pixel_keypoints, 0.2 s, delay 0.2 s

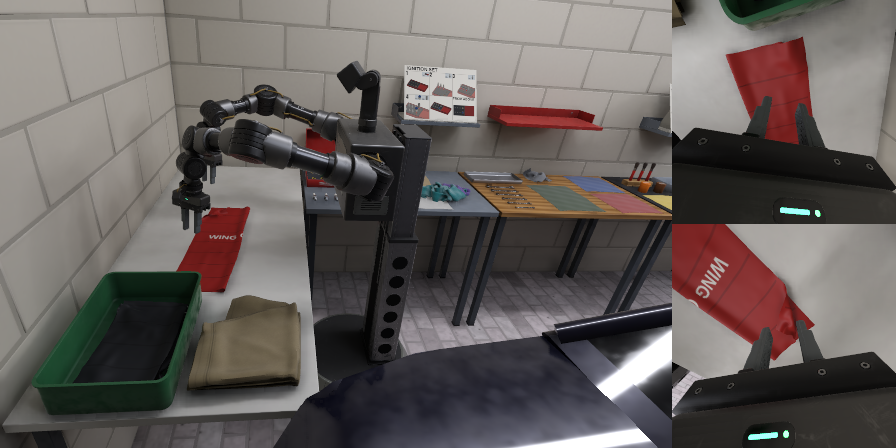R -539 -188 1662, -13 91 40, -87 -30 39, 34. L -468 12 1273, -14 91 39, -92 -26 29, 34. Base. Camera 1626, 7 -88 -46

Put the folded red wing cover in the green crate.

R376377468377423464370417471 L366427509360477509372484502 B500500500
